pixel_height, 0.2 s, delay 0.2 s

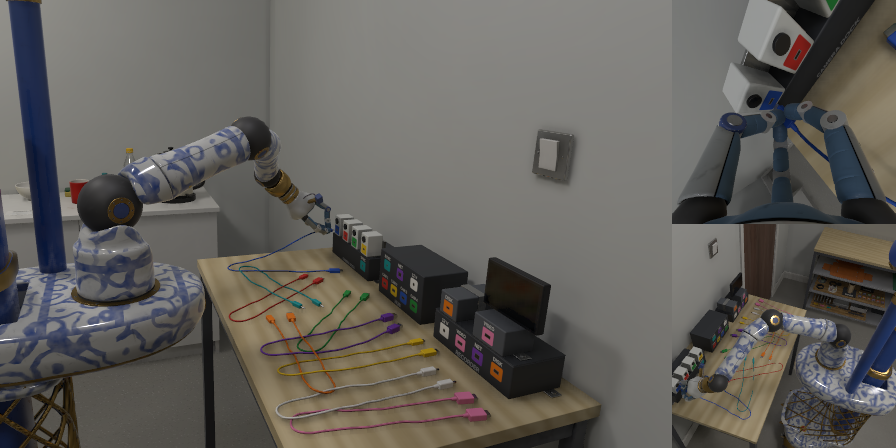R -12 456 1564, 68 68 26, -63 73 -26, 5, tips 0 -7 142, 12 2 144, -13 2 144. Base. Camera 547, 1 27 96, 100 -4 0

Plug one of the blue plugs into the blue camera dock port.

R329227091500500500495t500501499i484498492m515498493 B500500500
